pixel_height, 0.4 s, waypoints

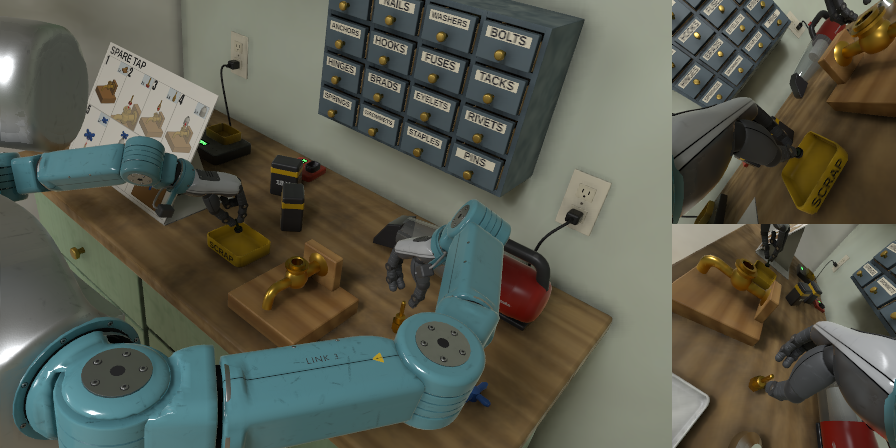R 188 619 752, 0 100 0, -47 0 88, 33, tips 15 23 124, 24 71 126, 7 71 125. L -135 626 939, 26 94 23, -86 33 -39, 0, tips 15 -41 124, 16 -58 125, 7 -45 65. Base. Camera 713, 6 55 84, 99 -11 0

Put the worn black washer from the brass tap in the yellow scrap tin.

R405291093t500500500i500500500m500501500 L236230051500500500500t501494498i501506498m500500500 B499500500
